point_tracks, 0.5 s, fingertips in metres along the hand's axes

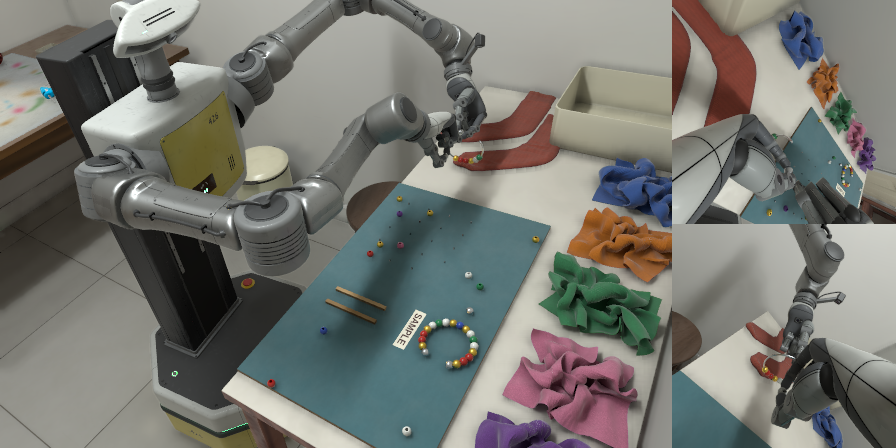R 242 -147 1167, 47 65 60, 49 -75 44, 0, tips 18 40 122, 19 63 123, 7 49 68, -11 47 60. L 281 -211 1195, -42 74 -52, -67 -64 -37, 1, tips 17 -39 134, 17 -63 135, 7 -49 68, -11 -47 60. Camera 786, -11 -75 -65
0: (425.4, 113.8, 1.095)
1: (443.5, 159.4, 1.162)
2: (447.1, 153.1, 1.171)
3 thumb: (0.018, 0.040, 0.122)
4 index: (0.019, 0.063, 0.123)
5 middle: (0.007, 0.049, 0.068)
6 ring: (-0.011, 0.047, 0.060)
10: (475.1, 96.3, 1.257)
11: (457.3, 125.8, 1.191)
12: (462.8, 132.5, 1.199)
13 thumb: (0.017, -0.039, 0.134)
14 index: (0.017, -0.063, 0.135)
15 middle: (0.007, -0.049, 0.068)
16 ring: (-0.011, -0.047, 0.060)

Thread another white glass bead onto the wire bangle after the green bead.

0: (436.3, 103.9, 1.094)
1: (461.1, 149.1, 1.149)
2: (467.0, 142.7, 1.152)
3 thumb: (0.017, 0.047, 0.120)
4 index: (0.020, 0.056, 0.120)
6 ring: (-0.011, 0.046, 0.061)
10: (475.2, 96.3, 1.257)
11: (457.5, 126.1, 1.191)
12: (462.7, 132.4, 1.198)
13 thumb: (0.024, -0.054, 0.129)
14 index: (0.020, -0.046, 0.128)
